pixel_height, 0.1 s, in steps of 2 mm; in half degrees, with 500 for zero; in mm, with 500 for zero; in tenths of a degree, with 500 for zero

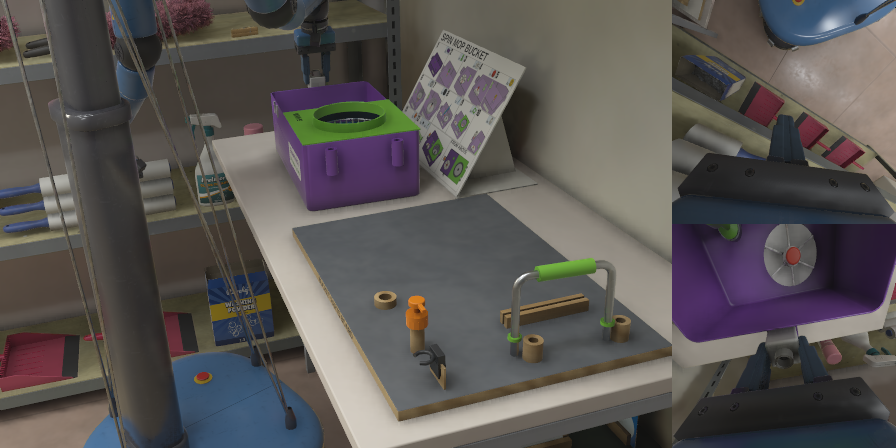R -81 519 1974, -3 99 15, -97 0 -24, 39. L -596 816 1904, 0 100 0, -78 0 -63, 0. Base. Camera 1487, -2 43 90, 100 6 0

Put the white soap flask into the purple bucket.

R316084474500500500496 L127205336 B500500500
